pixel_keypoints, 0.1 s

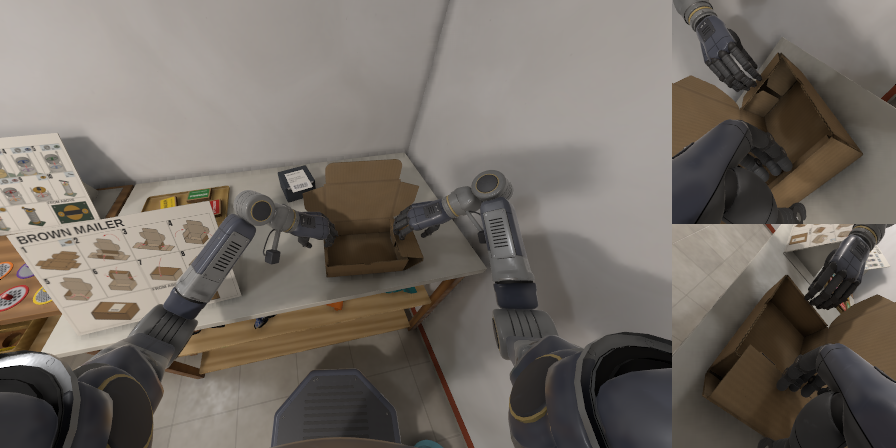R 227 33 669, -5 46 88, -100 3 -7, 55, tips 15 10 124, 20 76 126, 4 84 125, -12 85 122, -28 88 109. L -51 58 652, 3 45 89, -99 12 -3, 36, tips 15 -20 124, 20 -69 125, 4 -73 125, -13 -73 122, -27 -76 109. Base. Camera 623, 0 -64 -77

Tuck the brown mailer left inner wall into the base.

R588486510593515508554519506t500480500i507543492m500520500r500520500l500515494 L479506530470534522492530526t500500500i503493503m500500500l500500500 B500500500
